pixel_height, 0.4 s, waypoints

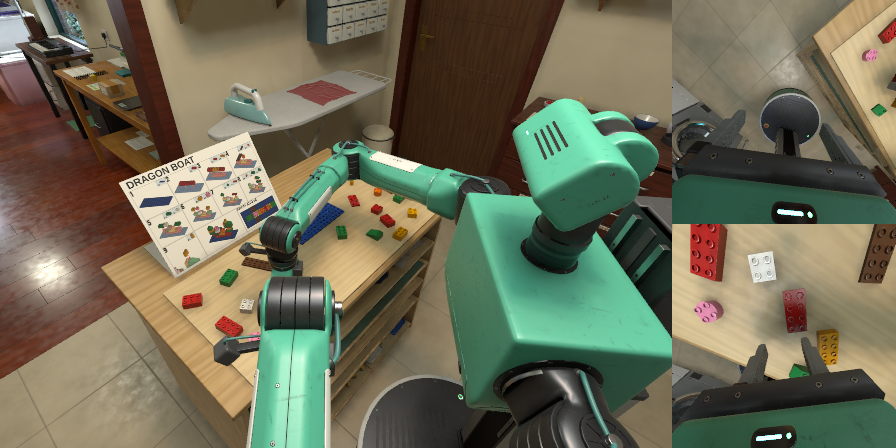R -108 728 573, 0 100 0, 2 0 100, 50. L -34 539 241, 0 100 0, 0 0 100, 110. Base. Camera 792, 2 65 76, 100 -3 0

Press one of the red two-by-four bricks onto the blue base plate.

R271287054500505500500 L303390253
